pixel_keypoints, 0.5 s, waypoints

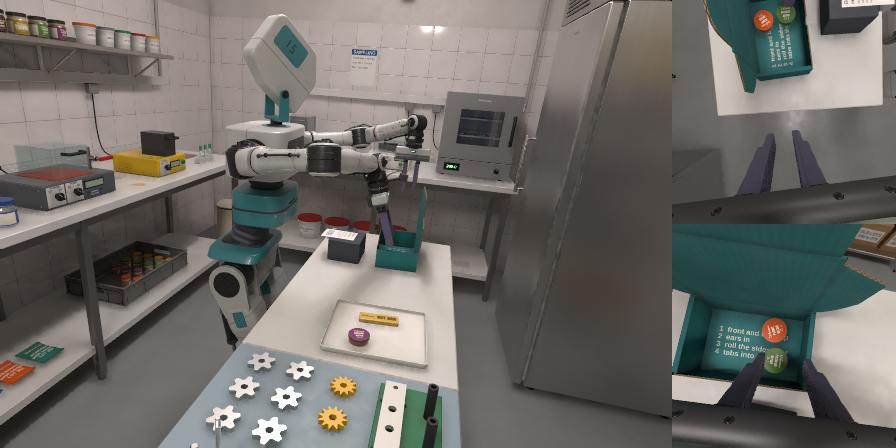R 181 49 1356, 23 93 27, -17 31 -93, 58. L 284 -135 1596, -9 97 24, -98 -12 13, 27. Base. Camera 566, 7 -94 -33

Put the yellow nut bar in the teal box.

R548493358550545364549558364 L574402500
